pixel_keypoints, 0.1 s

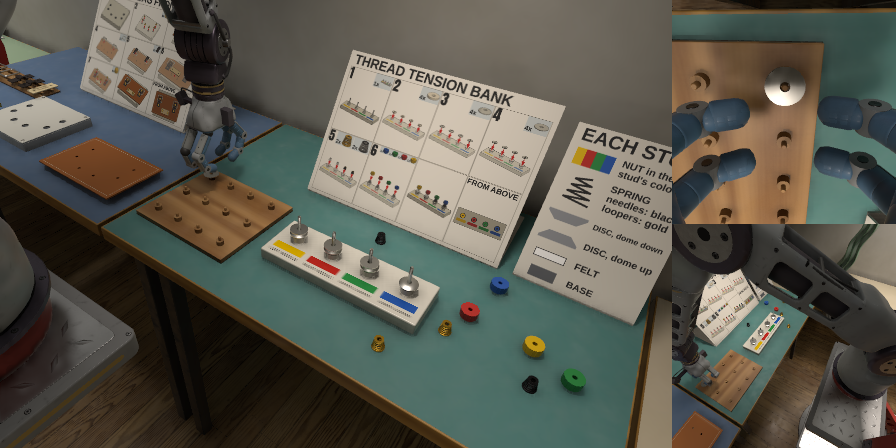R -249 -125 975, -6 79 61, 54 -49 69, 39, tips 18 -27 130, 18 28 131, -18 27 131, -18 -27 130. Base. Camera 575, 6 -78 -62

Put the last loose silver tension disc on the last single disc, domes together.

R375330501371418503389403499t500500500i500501500m500500500r500500500
